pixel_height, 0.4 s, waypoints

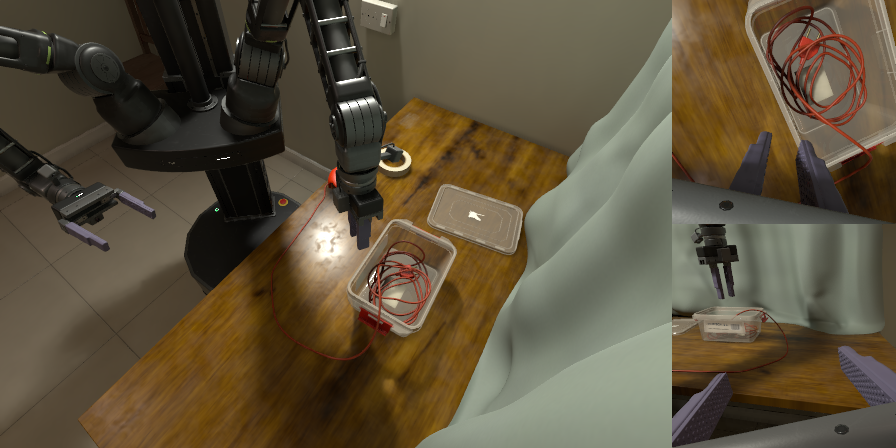R -461 585 422, 89 12 -45, -41 -23 -88, 110. L 49 560 381, 7 99 -12, 35 -13 -93, 28. Camera 742, 0 80 59, 100 0 0

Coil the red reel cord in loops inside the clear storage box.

R127227158500499500500 L329275162501553496500
